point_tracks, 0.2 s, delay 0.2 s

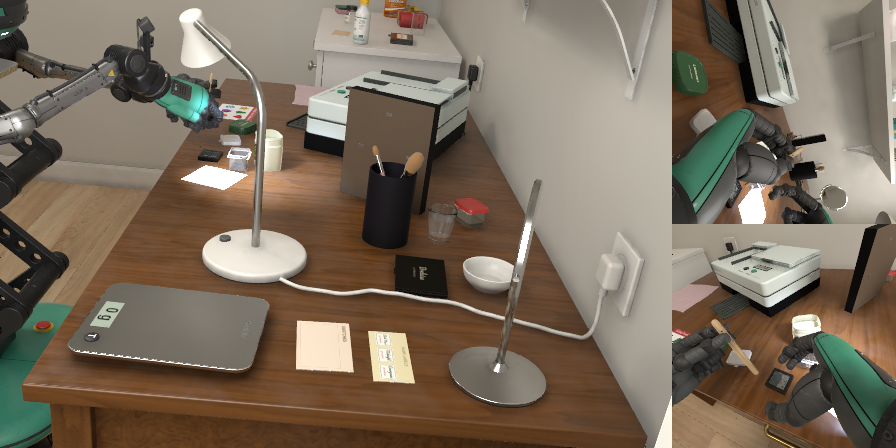R -288 -211 1487, -13 40 91, 99 8 11, 54, tips 15 12 125, 24 82 125, 6 81 125, -10 40 66, -22 39 60. L -267 -289 1556, 57 12 -82, -81 -12 -58, 0, tips 14 -42 124, 23 -54 125, 6 -53 125, -11 -43 56, -22 -42 51. Base. Camera 529, 9 -91 -41
0: (188.6, 83.4, 1.379)
1: (172.4, 115.9, 1.483)
2: (209.9, 119.5, 1.492)
3: (0.015, 0.012, 0.125)
4: (0.024, 0.082, 0.125)
5: (0.006, 0.081, 0.125)
6: (-0.010, 0.040, 0.066)
7: (-0.022, 0.039, 0.060)
10: (184.3, 86.4, 1.654)
11: (202.9, 83.8, 1.551)
12: (211.6, 86.0, 1.562)
13: (0.014, -0.042, 0.124)
14: (0.023, -0.054, 0.125)
15: (0.006, -0.053, 0.125)
16: (-0.011, -0.043, 0.056)
17: (-0.022, -0.042, 0.051)
base: (0.000, 0.000, 0.000)

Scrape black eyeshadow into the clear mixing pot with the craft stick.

0: (192.9, 74.5, 1.410)
1: (176.0, 120.1, 1.497)
2: (212.9, 124.2, 1.502)
3: (0.015, 0.012, 0.124)
5: (0.006, 0.082, 0.125)
7: (-0.021, 0.039, 0.060)
10: (184.0, 83.0, 1.659)
11: (214.8, 85.6, 1.573)
12: (221.7, 88.9, 1.589)
13: (0.016, -0.059, 0.117)
14: (0.021, -0.046, 0.121)
15: (0.005, -0.045, 0.120)
